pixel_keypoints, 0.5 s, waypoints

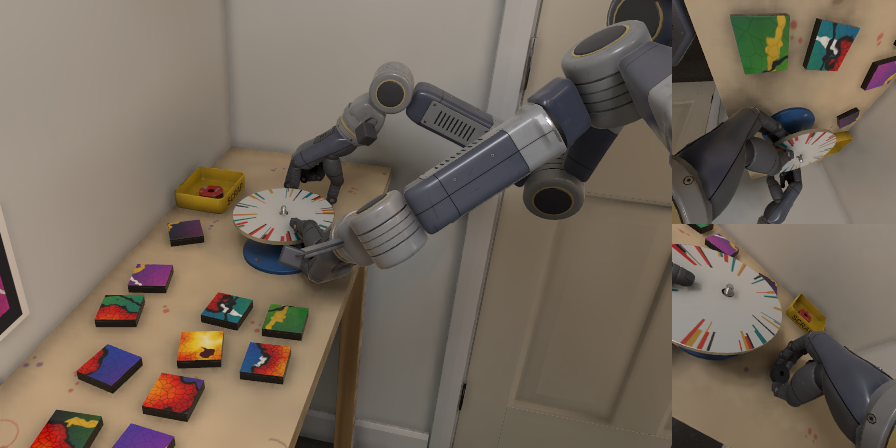R -37 -35 1054, -4 86 51, -99 -10 10, 23, tips 14 26 124, 24 64 126, 7 65 125, -10 40 62, -21 40 55. L -56 8 893, -48 -47 74, 1 -85 -53, 0, tips 16 -39 123, 24 -53 125, 7 -53 125, -10 -43 56, -22 -42 51. Camera 529, 4 -86 -51

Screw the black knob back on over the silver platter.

R479307459486414463469412461t503517496i498490497m499492497r500501496l500501496 L504581490463499488463526494t501505500i500494499m500495500r500501501l500500500
